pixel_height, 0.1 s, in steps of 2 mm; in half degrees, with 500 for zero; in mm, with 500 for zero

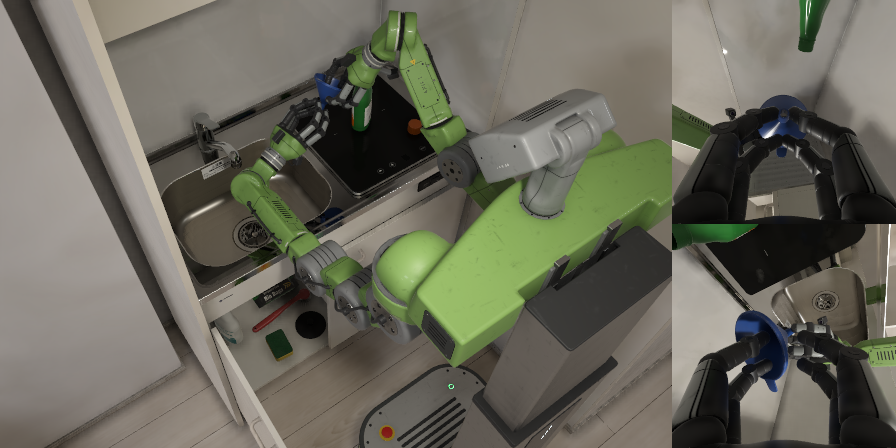R -6 1015 1134, -53 82 20, 7 28 -96, 29, tips 19 -22 147, 18 23 147, -18 23 146, -18 -22 146. L -52 1066 1133, 65 -41 65, -69 6 72, 8, tips 19 11 146, 18 -13 146, -18 -7 146, -18 4 146. Camera 2004, 0 81 59, 100 1 0

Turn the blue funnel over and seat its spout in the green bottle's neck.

R335090495500500500492t500505500i500495500m500495500r500504500 L316107469500500500492t500493497i500512495m500512495r500487494
